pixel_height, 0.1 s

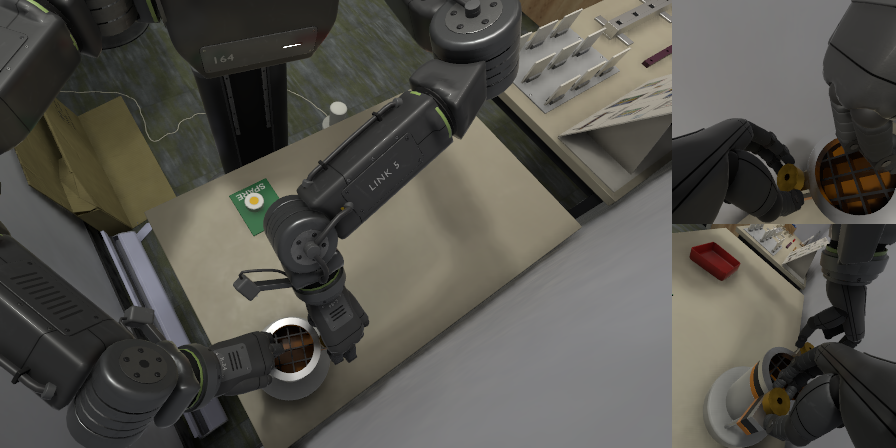R -63 551 49, 0 100 0, 93 0 36, 22, tips 12 22 104, 20 58 105, 5 56 105, -8 36 47, -18 35 42. L 45 551 76, 0 100 0, -58 0 81, 22, tips 12 -23 104, 20 -58 105, 5 -57 105, -9 -36 47, -18 -35 43. Base. Camera 722, 9 90 42, 99 -10 0

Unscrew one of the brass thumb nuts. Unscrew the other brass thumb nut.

R248356171500545500504t500497500i500503500m500503500r500500500l500500500 L326336170500548500504t500503500i500498500m500498500r500500500l500500500 B500500500
